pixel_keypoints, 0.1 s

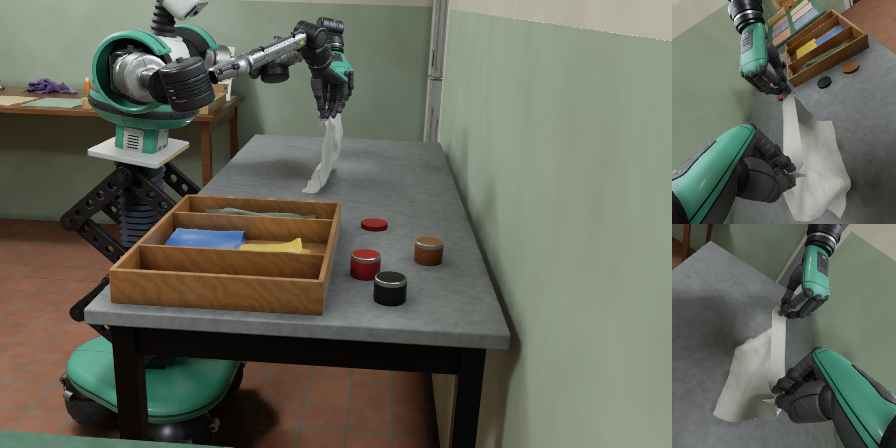R -32 -279 1705, -3 95 32, 43 -28 86, 0, tips 14 44 123, 23 54 127, 4 47 124, -13 47 122, -28 49 109. L -13 -339 1884, -3 95 31, -24 -31 92, 0, tips 14 -37 125, 22 -51 126, 3 -50 126, -12 -47 122, -27 -49 109. Base. Camera 1325, 3 -95 -32

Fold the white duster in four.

R496271501493343500496342500t505528485i496476489m501495497l500500500 L504259502502323502503325502t504464483i497522490m502511494r500500500l500500500
